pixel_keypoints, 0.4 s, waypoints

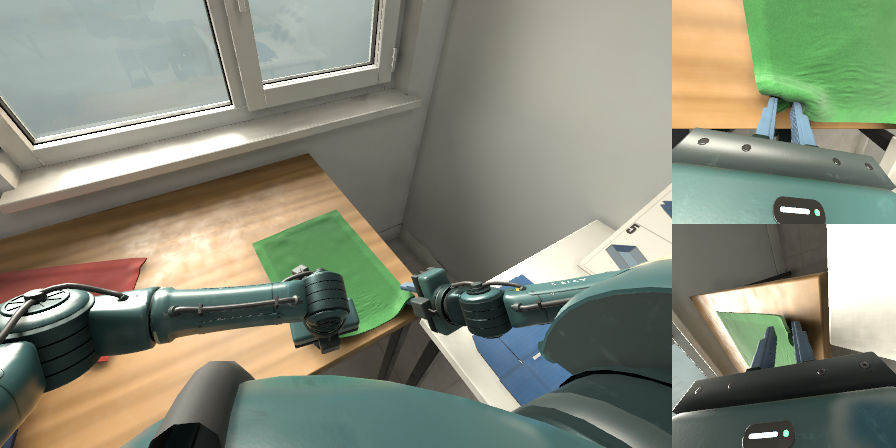R 160 151 631, -30 10 95, 35 94 1, 23. L -24 222 572, -4 57 82, 96 -21 20, 20. Base. Head -20 46. Camera 1349, 0 -70 -72

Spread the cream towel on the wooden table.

R608614500569588500575615500 L486639501502661504469676493 B500500500 E500499
